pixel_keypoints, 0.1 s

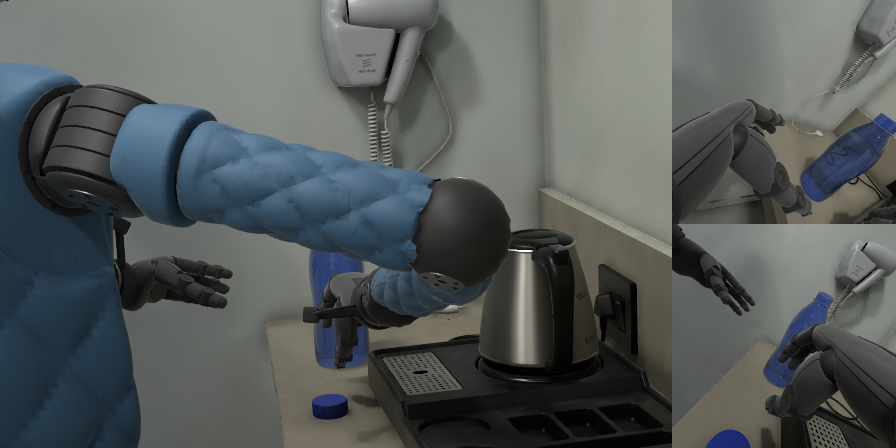R 2 148 1411, -18 73 66, -12 -68 72, 50, tips 17 14 123, 27 80 125, 6 80 124, -16 80 121. L -162 92 1519, 95 29 12, 7 18 -98, 96, tips 17 13 121, 29 -106 123, 6 -107 125, -18 -107 121. Camera 483, -7 -98 -19

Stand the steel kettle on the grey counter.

R527577492506680510506614500t500499500i500500500m500500500r500500500 Lt500500500i499500500m500500500r500500500
